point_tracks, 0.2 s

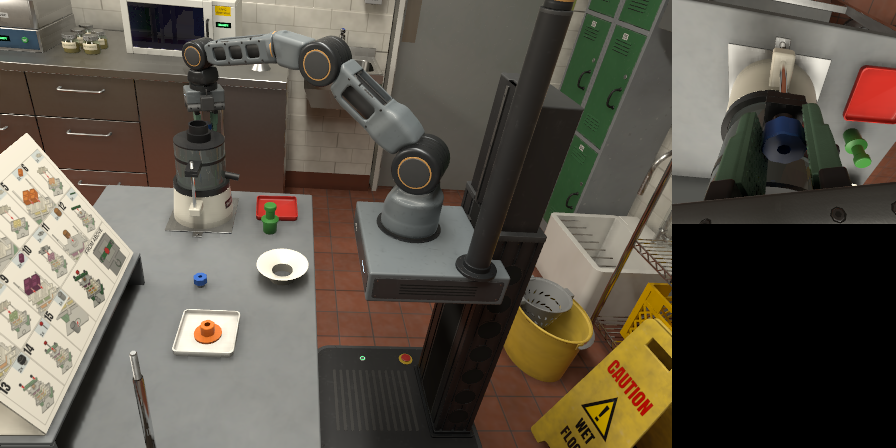R -349 -264 1309, -8 84 54, 91 -15 38, 29. Base. Camera 1555, 9 -84 -54
0: (202.3, 80.1, 1.245)
1: (195.8, 125.3, 1.300)
2: (214.4, 123.9, 1.318)
base: (0.000, 0.000, 0.000)

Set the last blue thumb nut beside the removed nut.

0: (202.3, 78.6, 1.243)
1: (202.1, 124.1, 1.300)
2: (208.1, 122.4, 1.314)
